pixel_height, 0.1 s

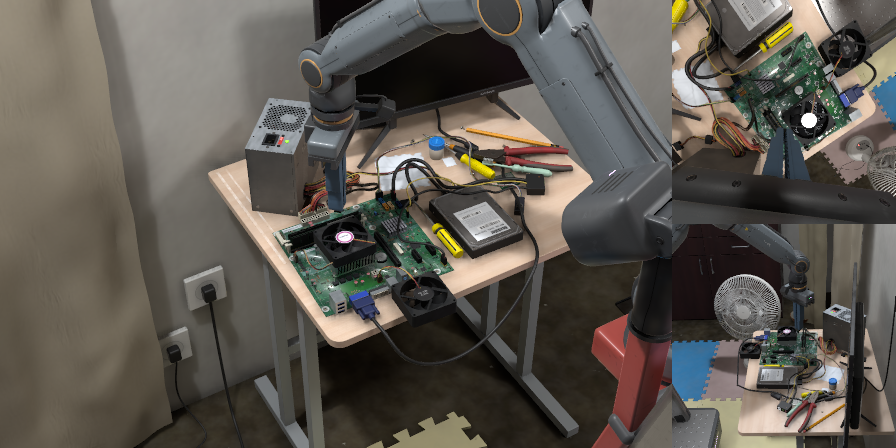R -45 1215 1416, 0 100 0, -30 -1 -96, 4. Camera 1312, -3 67 74, 100 4 0

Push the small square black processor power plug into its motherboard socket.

R337204097500483500496
